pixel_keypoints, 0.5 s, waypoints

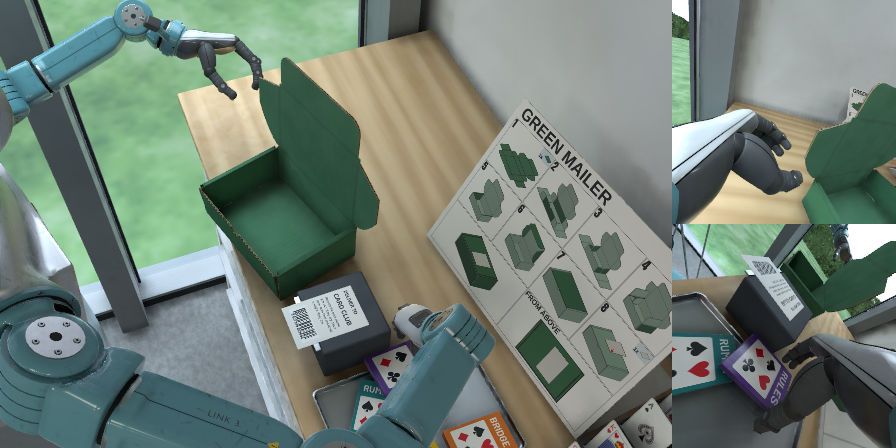R 128 201 1178, 16 62 77, -42 -66 62, 86, tips 15 -4 125, 21 97 126, 4 97 126. L -166 -246 1382, 52 85 -3, -80 48 -36, 34, tips 15 -22 124, 21 -71 125, 4 -72 125. Base. Camera 1908, -1 -62 -79

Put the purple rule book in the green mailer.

R575636504598736506567661502t500503500i500496500m500496500 L373209500393304499420284501t500500500m500500500 B500500500
